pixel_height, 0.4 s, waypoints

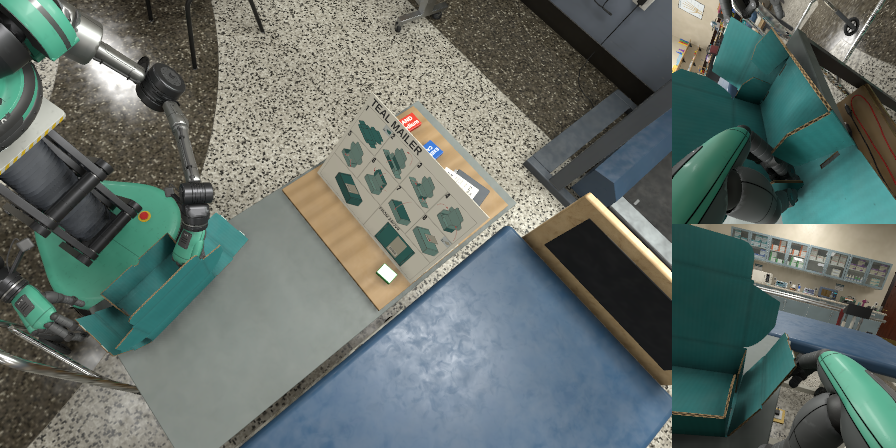R -468 1075 173, 58 81 -4, 49 -39 -78, 74, tips 15 3 125, 23 92 126, 6 91 125, -10 40 66, -21 39 59. L -226 1121 319, 31 92 -22, 56 1 83, 0, tips 14 -36 124, 24 -47 124, 7 -49 123, -10 -42 56, -22 -42 51. Base. Camera 1141, 11 92 37, 99 -12 0

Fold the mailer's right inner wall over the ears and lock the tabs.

R100301071482529497501t500499500i500499500m500500500r500500500l500500501 L201266005502501502501t504470487i495511494m498509495r500500500l500500500 B500500500
